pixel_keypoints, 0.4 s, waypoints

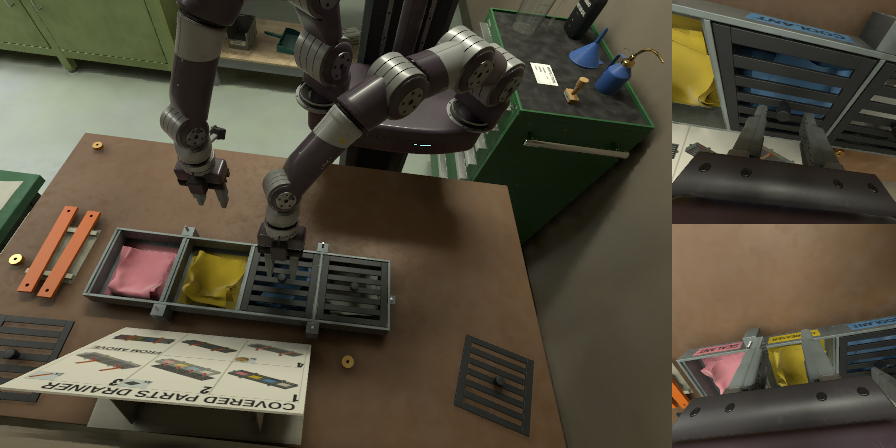R -289 -58 795, -8 52 85, 99 12 2, 42. L -124 107 779, -10 76 64, 99 11 2, 42. Base. Camera 812, 8 -53 -85

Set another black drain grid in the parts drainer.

R364411501364459501390464501 L453500471465564474438558474 B500501500
